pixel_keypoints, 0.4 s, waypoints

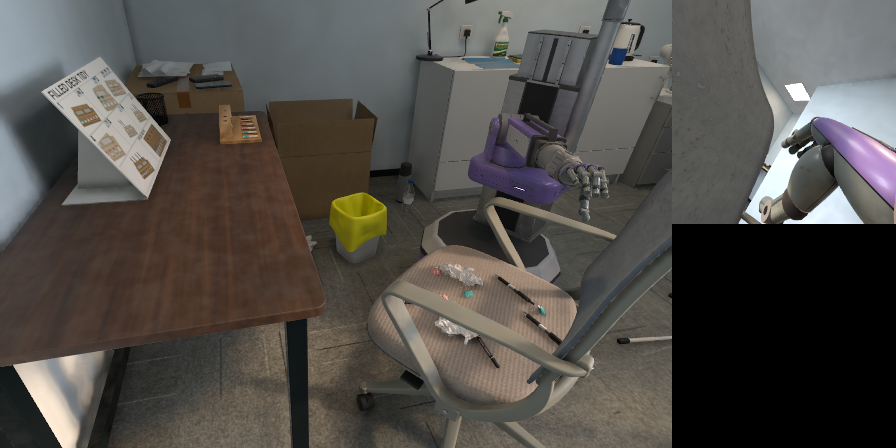R 561 -42 868, -22 84 -49, -14 -53 -84, 71, tips 15 5 122, 21 91 123, 4 91 123, -12 91 120, -28 92 103. Base. Camera 1229, 3 -85 -52

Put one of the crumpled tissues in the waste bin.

R739427521720502542755482531t500500500i500500500m500500500r500500500l500501500
